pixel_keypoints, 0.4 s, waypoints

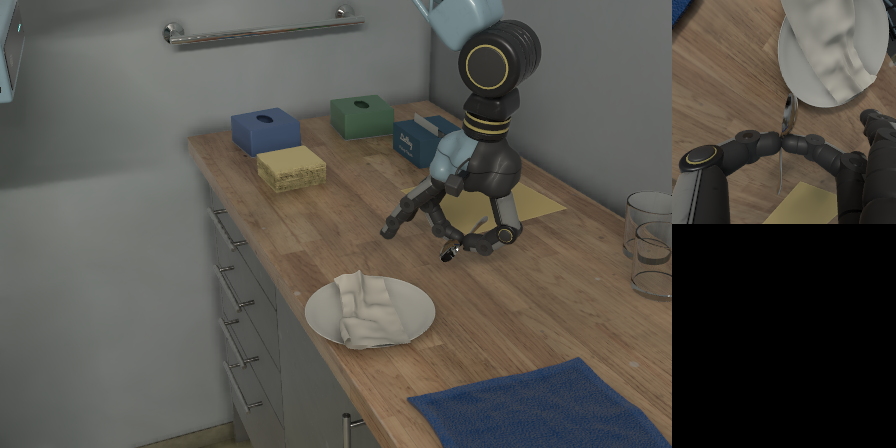R 177 28 1138, -9 84 53, -85 -35 40, 0, tips 0 -15 157, 30 100 174, 0 7 159, -30 100 174. Camera 638, -2 -89 -45

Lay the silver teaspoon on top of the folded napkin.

R583444477574559478559555471t500502499i500500500m500497498r500500500
